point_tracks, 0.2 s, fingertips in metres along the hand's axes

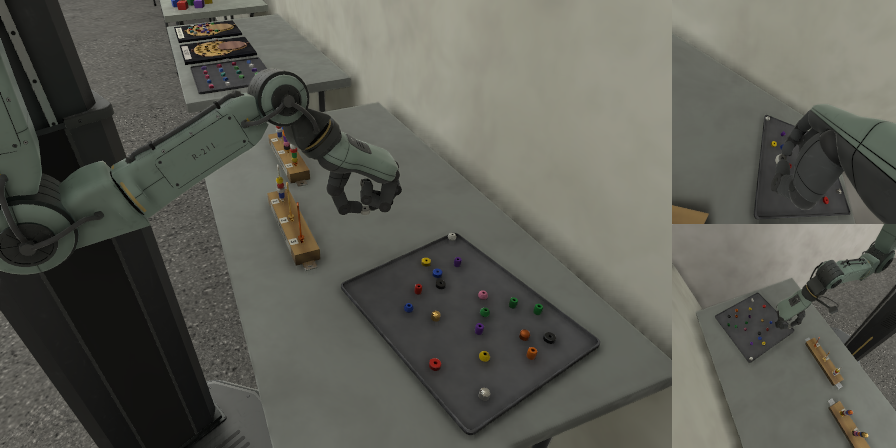R 55 -20 777, 7 79 61, 98 -15 9, 3, tips 22 39 129, 24 68 131, 8 54 76, -13 51 67. Base. Camera 594, -3 -79 -61
0: (364.8, 149.3, 0.705)
1: (360.1, 212.4, 0.776)
2: (373.3, 210.4, 0.778)
3 thumb: (0.022, 0.039, 0.129)
4 index: (0.024, 0.068, 0.131)
5 middle: (0.008, 0.054, 0.076)
6 ring: (-0.013, 0.051, 0.067)
base: (0.000, 0.000, 0.000)

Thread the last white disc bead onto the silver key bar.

0: (343.2, 135.3, 0.734)
1: (340.7, 197.0, 0.806)
2: (351.7, 195.5, 0.808)
3 thumb: (0.023, 0.046, 0.126)
4 index: (0.026, 0.063, 0.128)
6 ring: (-0.013, 0.051, 0.068)
